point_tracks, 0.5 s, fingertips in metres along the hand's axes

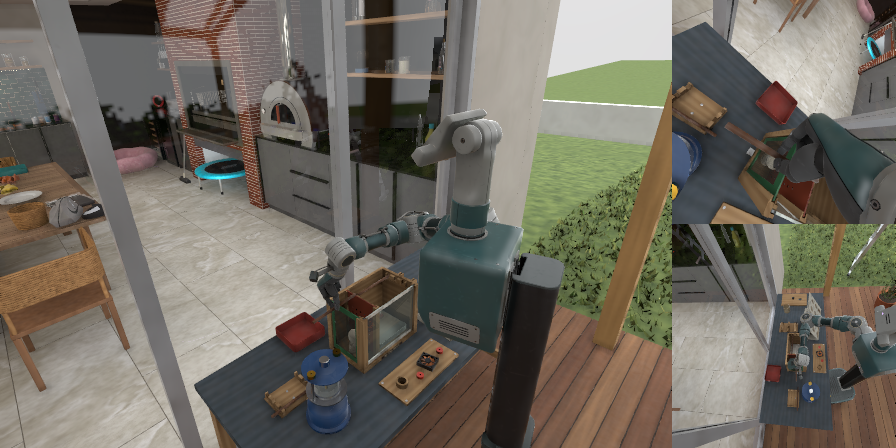R -5 265 1247, 30 91 28, -63 -3 78, 0, tips 15 37 125, 17 57 126, 7 44 64, -10 42 57, -22 41 52. Base. Camera 1803, -5 -90 -43
0: (322.0, 272.2, 1.214)
1: (335.5, 305.1, 1.240)
2: (331.6, 303.9, 1.255)
3 thumb: (0.015, 0.037, 0.125)
4 index: (0.017, 0.057, 0.126)
5 middle: (0.007, 0.044, 0.064)
6 ring: (-0.010, 0.042, 0.057)
7 little: (-0.022, 0.041, 0.052)
base: (0.000, 0.000, 0.000)

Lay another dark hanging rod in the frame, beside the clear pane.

0: (353.1, 256.4, 1.268)
1: (364.9, 287.9, 1.297)
2: (360.8, 286.8, 1.313)
3 thumb: (0.016, 0.046, 0.122)
4 index: (0.018, 0.047, 0.123)
7 little: (-0.021, 0.041, 0.053)
